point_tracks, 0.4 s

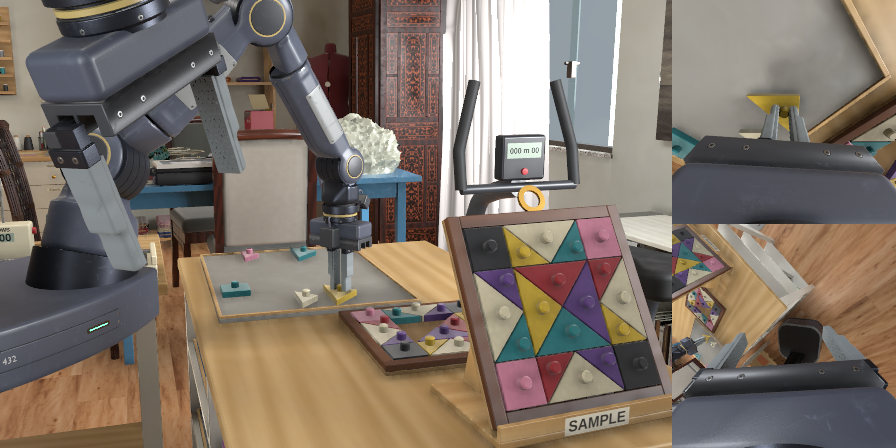R -103 -17 470, 20 84 51, -41 54 -74, 110. L 9 112 1328, 1 98 19, 82 10 -57, 14. Base. Camera 1197, -1 -98 -19
0: (116.2, 20.1, 0.408)
1: (230.4, 152.0, 0.517)
2: (117.9, 253.7, 0.422)
10: (339.3, 219.7, 1.305)
11: (347.3, 283.7, 1.318)
12: (332.4, 281.0, 1.337)
base: (0.000, 0.000, 0.000)

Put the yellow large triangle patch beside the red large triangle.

0: (116.5, 20.2, 0.408)
1: (230.7, 152.0, 0.517)
2: (118.2, 253.9, 0.422)
10: (340.3, 203.5, 1.296)
11: (347.8, 268.1, 1.309)
12: (333.7, 265.6, 1.329)
base: (0.000, 0.000, -0.001)
